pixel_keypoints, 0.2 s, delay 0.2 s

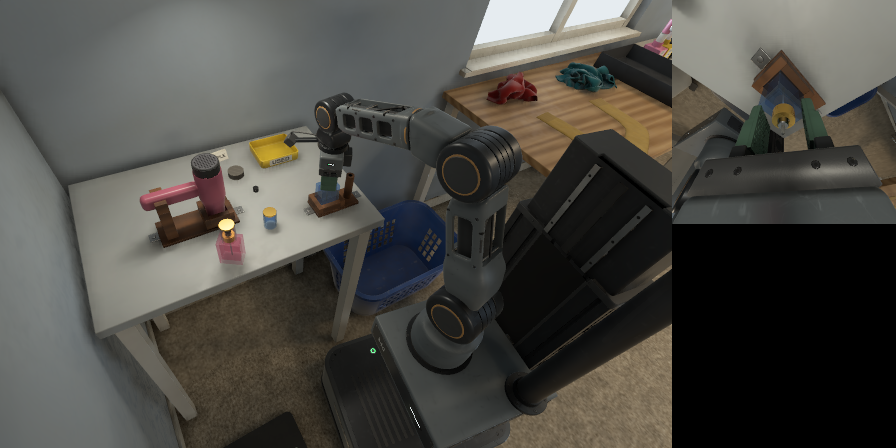R -18 -113 928, -10 66 75, 3 -75 66, 42. Base. Camera 721, 9 -65 -75

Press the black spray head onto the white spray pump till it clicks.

R494354470486427473489403474 B500500500
